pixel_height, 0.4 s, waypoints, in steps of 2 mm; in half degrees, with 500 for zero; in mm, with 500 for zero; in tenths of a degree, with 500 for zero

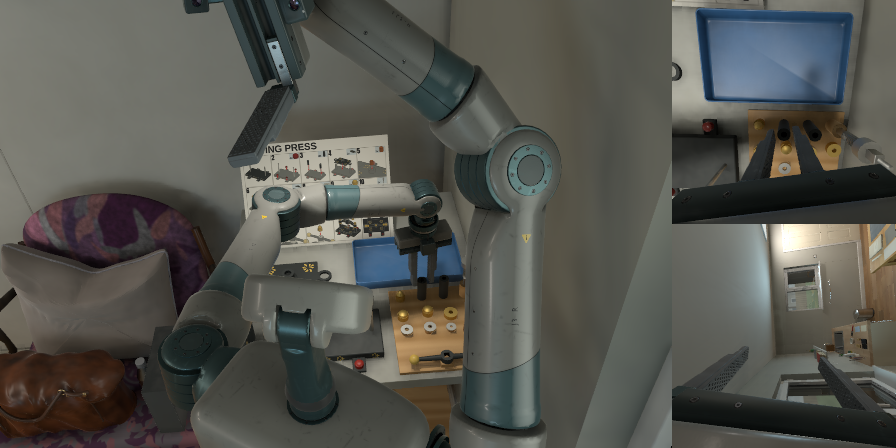R -107 216 422, -15 -9 -98, 22 97 -12, 128. L 130 1177 1116, 0 100 0, 98 0 22, 32. Base. Camera 2119, -5 66 75, 100 7 0

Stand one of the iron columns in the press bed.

R211070952 L421282462500500500500 B500500500
